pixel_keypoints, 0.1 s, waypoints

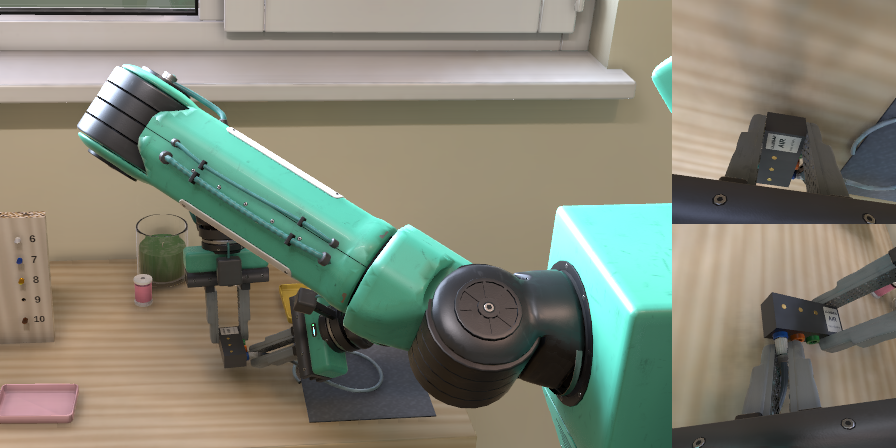R -101 177 1514, -81 33 48, -14 -91 38, 8. L -148 150 1548, 2 98 20, 98 -7 21, 29. Camera 901, 5 -89 -46

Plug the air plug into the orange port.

R506655502435703503433682501 L389534500400658498385660502
